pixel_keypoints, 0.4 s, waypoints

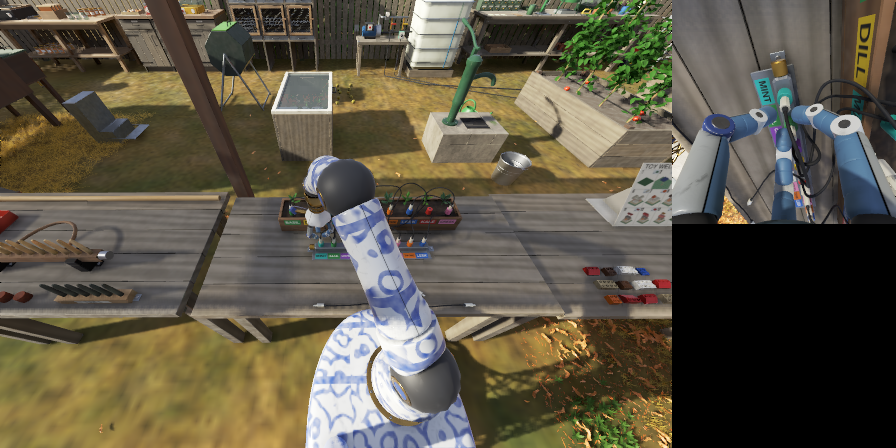R -64 37 876, 0 62 78, 66 -59 47, 18, tips 0 -17 146, 15 9 147, -15 8 146. Base. Head 0 51. Camera 825, 0 -63 -78

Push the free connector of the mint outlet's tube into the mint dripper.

R493471447493512439496504439t500500500i499499500m501500500 B500500500 E500500
